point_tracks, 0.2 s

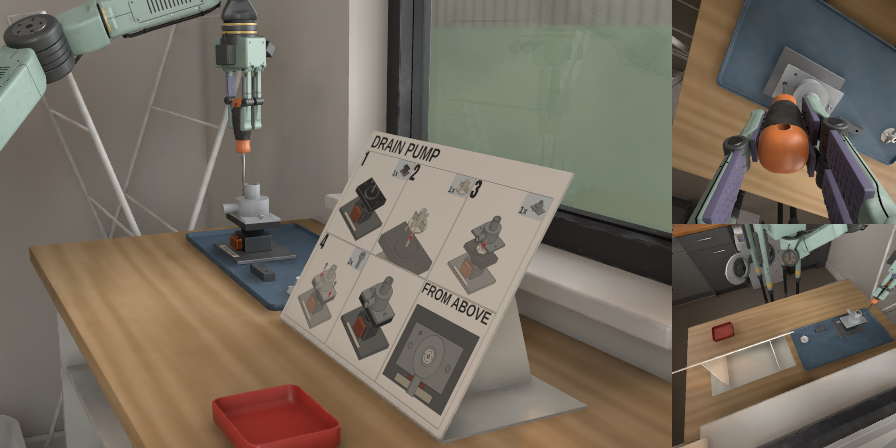R -173 -193 1565, 1 98 22, 78 13 -61, 31. Base. Camera 403, 0 -98 -22
0: (239.0, 51.8, 1.539)
1: (231.3, 117.5, 1.581)
2: (250.9, 119.1, 1.550)
base: (0.000, 0.000, 0.000)

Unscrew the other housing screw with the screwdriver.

0: (239.6, 53.5, 1.538)
1: (235.6, 119.9, 1.566)
2: (246.3, 120.1, 1.564)
